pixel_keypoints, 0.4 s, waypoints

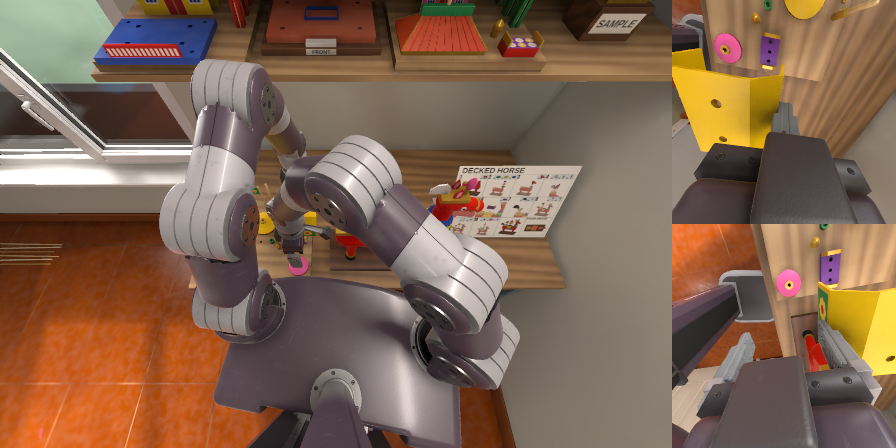R -108 67 738, -1 45 89, -1 -89 45, 92. L -110 -95 816, 0 43 90, 0 -90 43, 0. Base. Camera 958, 0 -46 -89

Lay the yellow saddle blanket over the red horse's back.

R469506411472569419475505430 L472415420476448433475460426 B500500500
